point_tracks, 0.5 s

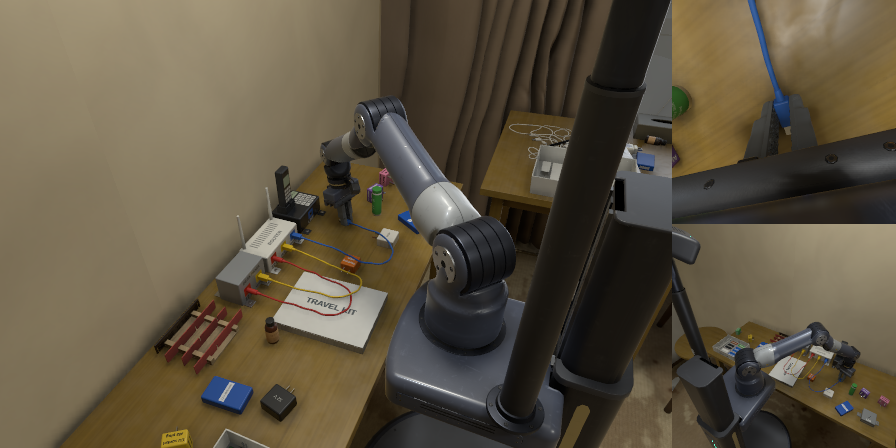R 32 -13 1472, 16 85 51, -66 47 -58, 14. Base. Camera 894, -4 -80 -60
0: (339.5, 183.7, 1.411)
1: (349.2, 216.3, 1.482)
2: (342.0, 221.5, 1.462)
base: (0.000, 0.000, 0.000)

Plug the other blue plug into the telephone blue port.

0: (336.3, 169.1, 1.378)
1: (342.5, 203.1, 1.451)
2: (338.6, 206.3, 1.439)
base: (0.000, 0.000, 0.001)
